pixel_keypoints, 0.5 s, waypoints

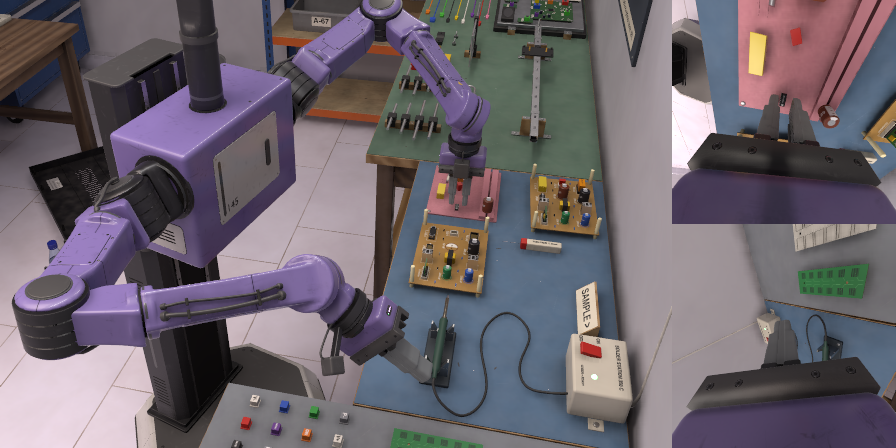R 124 210 1041, 75 61 24, -62 53 58, 0. L 269 -59 1589, 1 80 60, 98 11 -17, 17. Base. Camera 1748, -1 -80 -60

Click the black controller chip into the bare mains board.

R523643500589711500579719500 L625390501
